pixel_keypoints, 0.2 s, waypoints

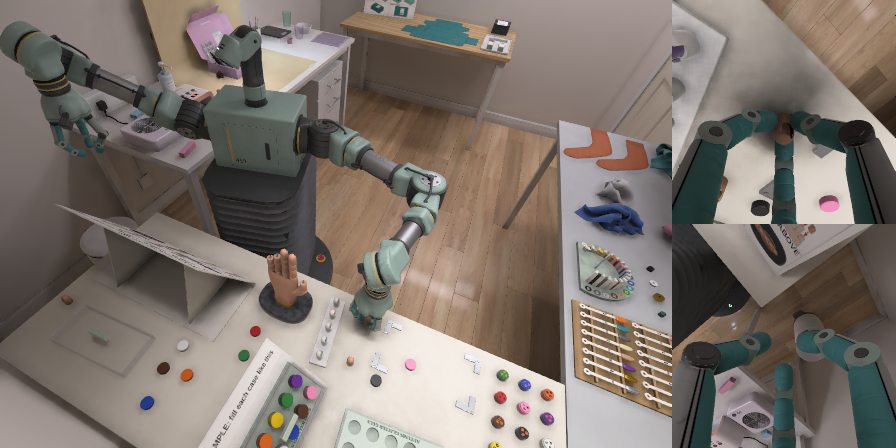R -626 -194 845, -5 67 74, -100 -4 -3, 27, tips 0 -22 147, 19 10 146, -19 11 146. L 87 256 895, -6 68 73, 68 -51 53, 14, tips 0 15 146, 13 -8 146, -13 -7 147. Base. Camera 844, 6 -68 -73

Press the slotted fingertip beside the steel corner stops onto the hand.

R229318499265385500243384500t500500500i500500500m500500500 L537606500533636496529643504t500492496i490505495m511506494 B500500500
